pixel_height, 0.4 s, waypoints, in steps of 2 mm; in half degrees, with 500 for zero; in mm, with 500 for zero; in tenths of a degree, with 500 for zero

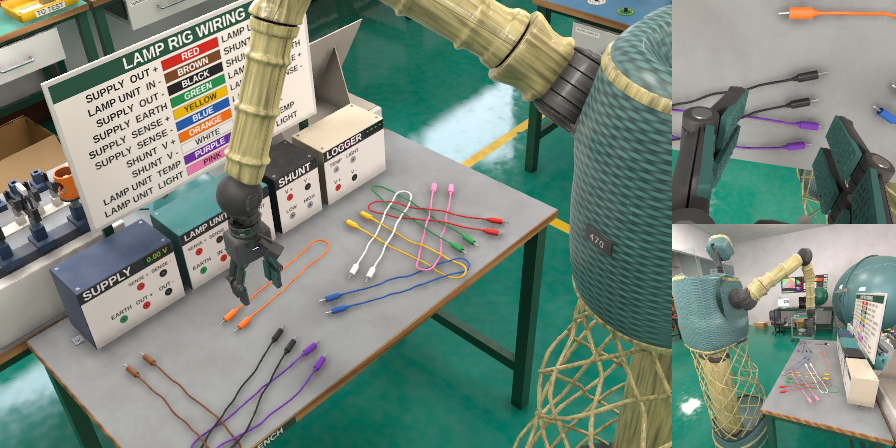R -251 1097 1206, 0 100 1, 81 -1 59, 65. Base. Camera 2064, -5 62 78, 100 8 0

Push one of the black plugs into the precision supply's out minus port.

R268310454503567502463 B500500500
